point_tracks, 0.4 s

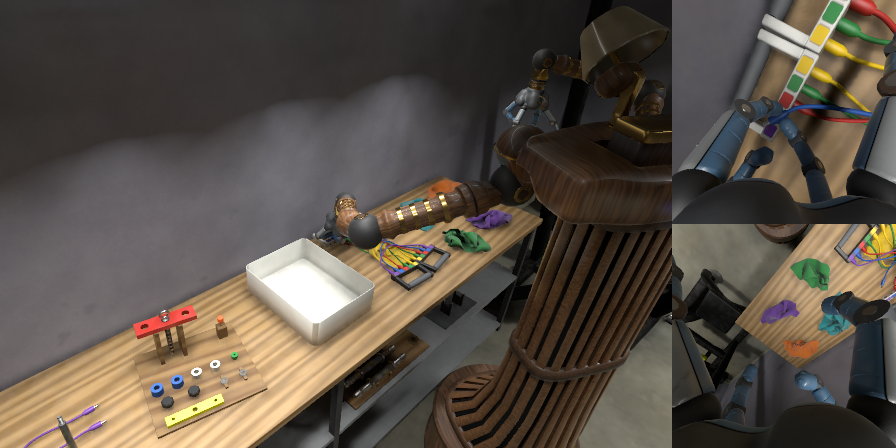R 761 -374 1839, -5 84 55, -69 -43 59, 163, tips 0 -148 155, 79 1 179, 0 35 132, -80 0 179. L -1 58 1997, -13 51 85, 92 -25 30, 163, tips 0 149 155, 20 4 180, 0 -34 132, -6 -1 172. Base. Camera 1170, 5 -84 -54
0: (530.7, 101.9, 1.774)
1: (543.8, 138.0, 1.785)
2: (501.8, 124.2, 1.893)
3: (0.000, -0.148, 0.155)
4: (0.079, 0.001, 0.179)
5: (0.000, 0.035, 0.132)
6: (-0.080, 0.000, 0.179)
10: (338.7, 222.3, 1.895)
11: (353.7, 230.8, 2.024)
12: (315.5, 241.7, 1.969)
13: (0.000, 0.149, 0.155)
14: (0.020, 0.004, 0.180)
15: (0.000, -0.034, 0.132)
16: (-0.006, -0.001, 0.172)
base: (0.000, 0.000, 0.000)

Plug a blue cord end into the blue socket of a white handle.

0: (530.5, 102.0, 1.775)
1: (543.5, 138.0, 1.787)
2: (501.7, 124.3, 1.894)
4: (0.080, 0.001, 0.179)
10: (338.8, 225.2, 1.899)
11: (353.5, 232.9, 2.029)
12: (315.3, 243.7, 1.975)
13: (0.000, 0.148, 0.155)
14: (0.008, 0.002, 0.174)
15: (0.000, -0.034, 0.133)
16: (0.000, -0.001, 0.169)
